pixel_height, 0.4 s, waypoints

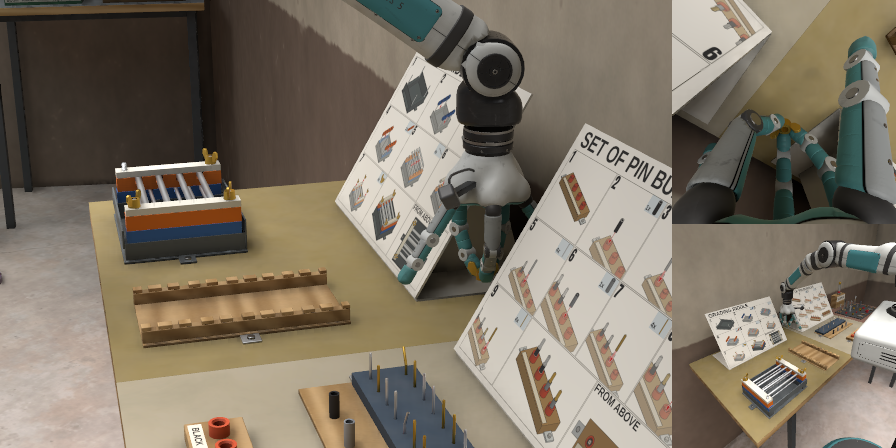R 177 508 1284, 0 100 0, -5 0 100, 10, tips 0 -13 147, 100 -33 140, 8 12 147, -8 10 146, -93 -31 143. Base. Camera 578, 0 33 94, 100 1 0

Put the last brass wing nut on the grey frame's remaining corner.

R445210135500497501490t500512493i500500500m494490494r505493495l504501502 B500500500
